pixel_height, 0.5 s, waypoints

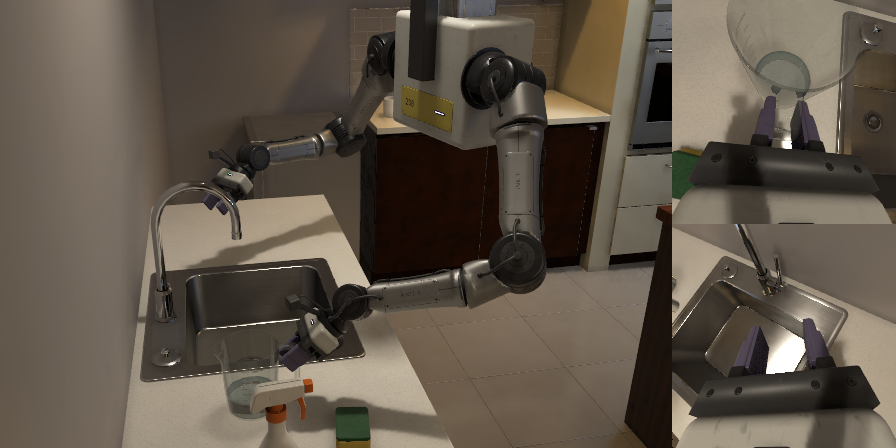R -324 687 1760, -54 57 -62, -76 0 65, 45. L -96 797 1198, -75 64 -15, -19 0 98, 22. Base. Camera 911, 0 39 92, 100 0 0

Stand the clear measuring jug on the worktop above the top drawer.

R215204224 L288360106500500501478
